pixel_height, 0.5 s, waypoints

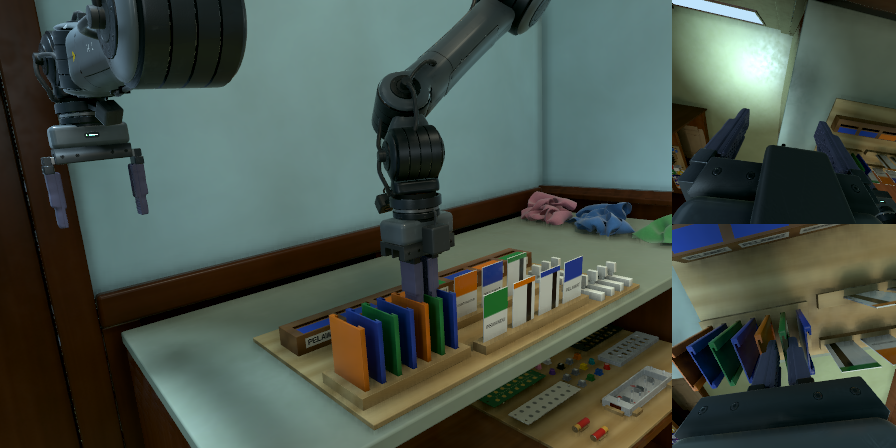R 98 254 650, 0 100 0, 82 0 57, 15. L -340 90 677, 0 100 0, 82 0 57, 94. Base. Camera 349, -2 20 98, 100 9 0

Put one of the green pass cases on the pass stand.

R420299096500500500485 B500500500
